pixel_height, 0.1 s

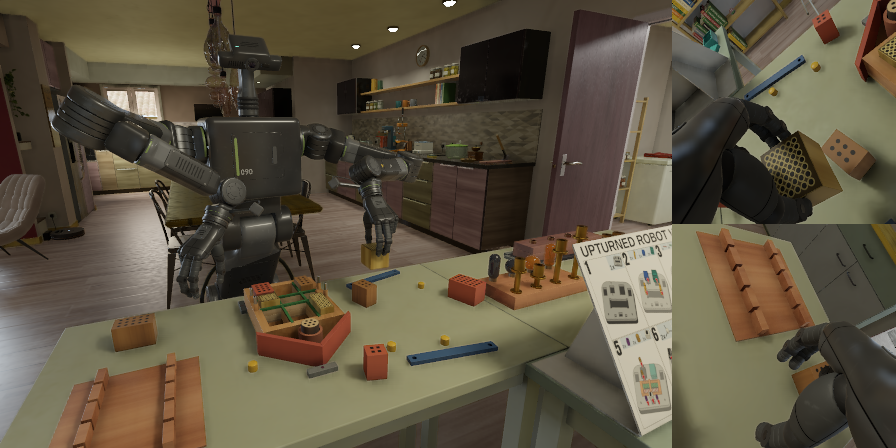R -298 344 758, -2 100 1, -44 0 -90, 66, tips 15 7 124, 24 87 126, 6 88 126, -10 40 66, -21 39 59. L 104 316 928, 0 100 0, -35 0 93, 56, tips 15 -7 125, 23 -78 125, 7 -78 125, -10 -42 56, -22 -42 51. Base. Camera 462, 0 26 97, 100 1 0

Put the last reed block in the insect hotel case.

R183288114499471500501t500500500i500500500m500500500r500500500l500501500 L362244158500499500485t500487499i499506499m500507498r500500500l501501500 B500500500
